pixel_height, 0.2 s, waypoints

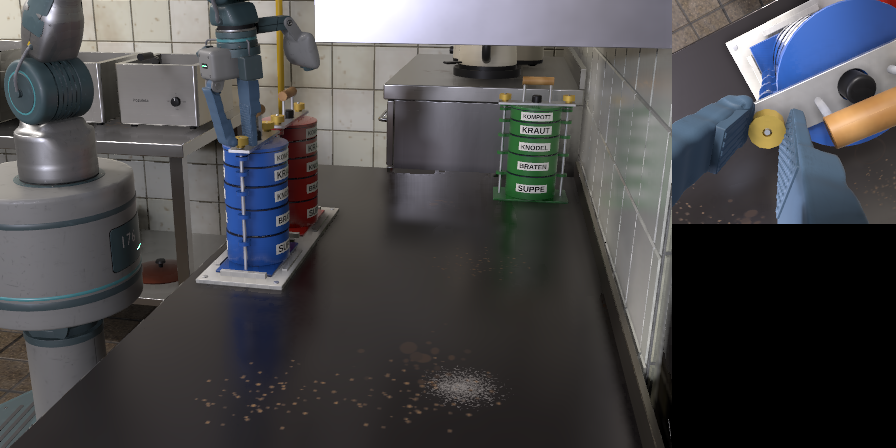R -145 267 1246, 5 100 4, 81 -7 59, 23. Base. Camera 505, 0 32 95, 100 0 0

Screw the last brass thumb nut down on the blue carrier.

R247138238500560500490 B500501500
